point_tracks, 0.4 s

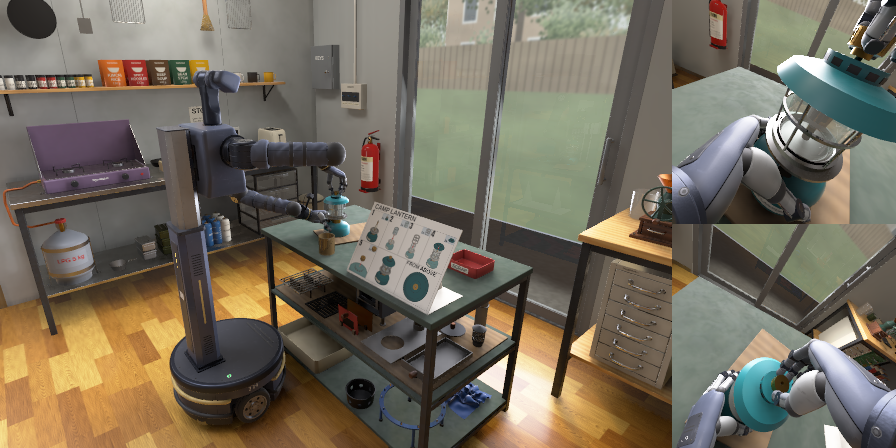R 1 -157 1988, 1 93 36, 91 -15 39, 19, tips 14 27 124, 21 63 125, 4 61 126, -13 57 122, -28 58 109. L -6 8 2051, 78 63 -8, -35 32 -88, 96, tips 15 20 119, 21 -111 122, 4 -113 122, -12 -111 120, -28 -102 103. Base. Camera 1503, -1 -94 -35
0: (335.2, 165.5, 1.945)
1: (331.5, 190.7, 1.980)
2: (339.0, 189.7, 1.995)
3: (0.014, 0.027, 0.124)
4: (0.021, 0.063, 0.125)
5: (0.004, 0.061, 0.126)
6: (-0.013, 0.057, 0.122)
7: (-0.028, 0.058, 0.109)
10: (315.0, 209.4, 2.060)
11: (329.6, 228.5, 2.000)
12: (337.8, 220.8, 2.102)
13: (0.015, 0.020, 0.119)
14: (0.021, -0.111, 0.122)
15: (0.004, -0.113, 0.122)
16: (-0.012, -0.111, 0.120)
17: (-0.028, -0.102, 0.103)
base: (0.000, 0.000, 0.000)

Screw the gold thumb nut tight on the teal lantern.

0: (335.5, 165.6, 1.946)
1: (333.5, 190.1, 1.993)
2: (338.1, 190.6, 1.983)
3: (0.018, 0.046, 0.119)
4: (0.021, 0.053, 0.122)
5: (0.005, 0.056, 0.124)
10: (315.1, 209.7, 2.059)
11: (329.7, 228.9, 1.999)
12: (337.9, 221.1, 2.101)
13: (0.012, 0.015, 0.120)
14: (0.020, -0.106, 0.123)
15: (0.005, -0.105, 0.124)
16: (-0.011, -0.105, 0.121)
17: (-0.028, -0.103, 0.103)
